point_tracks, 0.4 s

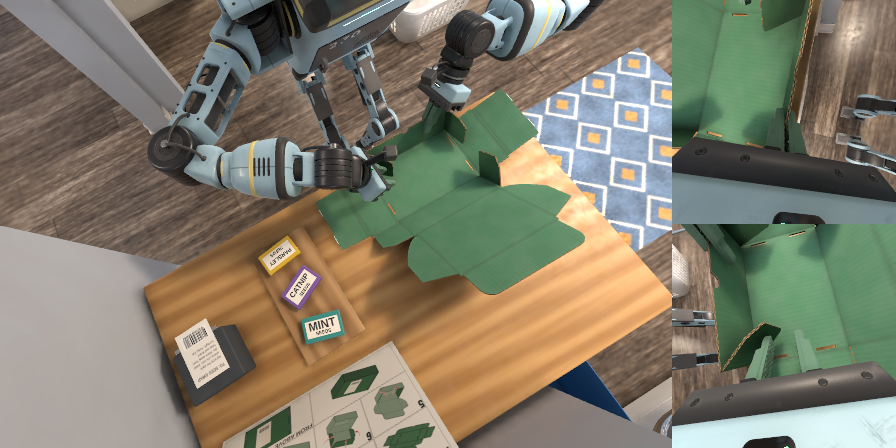R 118 -111 723, 59 -6 81, 48 83 -29, 30. L 223 -242 758, -21 66 72, -44 -72 53, 3. Base. Camera 1581, -8 -26 -96
0: (357.9, 172.5, 0.627)
1: (379.1, 168.4, 0.730)
2: (390.1, 184.7, 0.716)
10: (447.2, 77.8, 0.672)
11: (421.5, 123.5, 0.764)
12: (426.9, 128.5, 0.752)
base: (0.000, 0.000, 0.000)

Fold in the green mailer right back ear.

0: (341.4, 224.7, 0.587)
1: (365.4, 201.4, 0.683)
2: (377.8, 222.9, 0.678)
10: (447.1, 78.4, 0.672)
11: (421.6, 124.2, 0.764)
12: (426.4, 128.7, 0.754)
